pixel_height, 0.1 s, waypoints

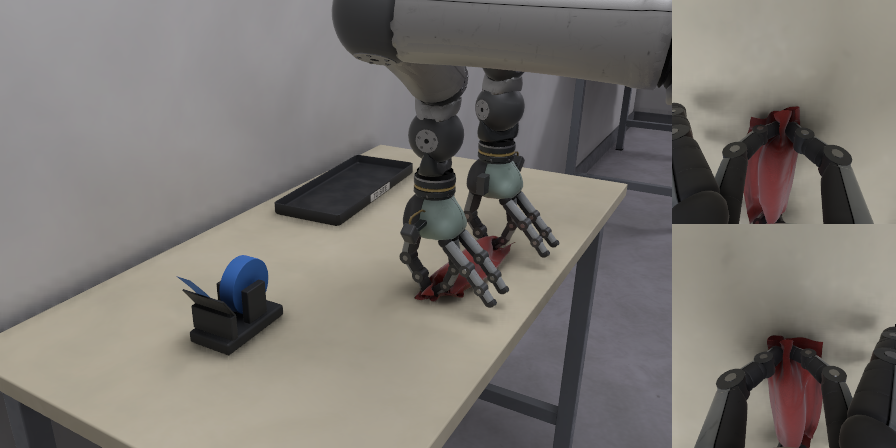R 259 491 1083, 0 100 1, 82 0 -58, 1, tips 0 -9 145, 23 103 129, 0 10 147, -23 103 129. L 137 491 922, 1 100 0, -82 1 57, 2, tips 0 10 145, 23 -103 129, 0 -9 148, -23 -102 129. Base. Camera 510, -1 39 92, 100 2 0

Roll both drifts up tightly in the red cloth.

R487230033495500493499t500505500i500500499m500494499r500500500 L429274033495500493498t500494499i500500500m500508499r500500500 B500500500
